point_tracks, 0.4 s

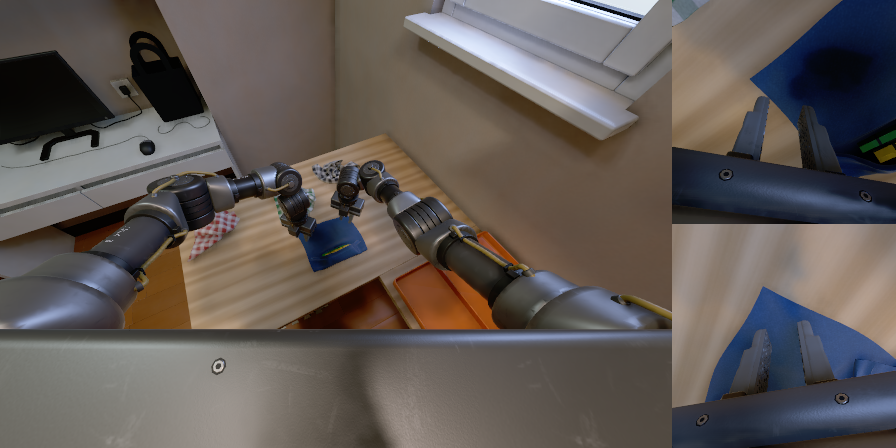R 39 -22 868, -1 52 85, 92 33 -19, 26. L -125 45 826, -1 52 86, 92 33 -19, 28. Base. Head 0 58. Camera 760, 0 -53 -85
0: (346.8, 198.3, 0.766)
1: (339.6, 215.4, 0.873)
2: (350.6, 219.3, 0.864)
10: (296.8, 217.6, 0.724)
11: (307.1, 237.3, 0.822)
12: (295.4, 232.9, 0.831)
base: (0.000, 0.000, 0.000)
head: (0.000, 1.014)

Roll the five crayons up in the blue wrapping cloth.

0: (345.5, 196.1, 0.772)
1: (338.4, 214.7, 0.876)
2: (350.0, 216.3, 0.872)
10: (295.5, 215.1, 0.730)
11: (306.3, 233.9, 0.830)
12: (294.4, 232.2, 0.834)
base: (0.000, 0.000, -0.001)
